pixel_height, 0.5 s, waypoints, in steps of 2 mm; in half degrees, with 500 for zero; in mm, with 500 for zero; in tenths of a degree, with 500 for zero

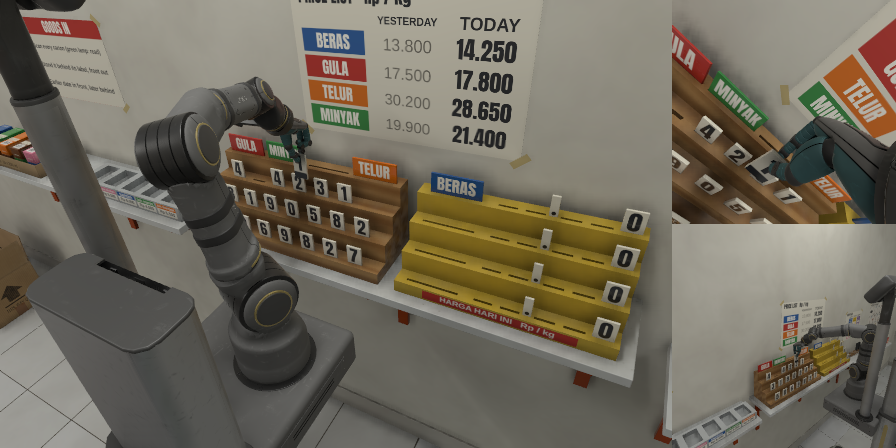R -128 494 977, 4 100 6, 57 -7 82, 0, tips 13 30 104, 14 45 105, 5 37 60. Base. Camera 1585, -5 57 82, 100 9 0

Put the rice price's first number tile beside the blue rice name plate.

R383156560500500500500t500503500i501497499m500500500
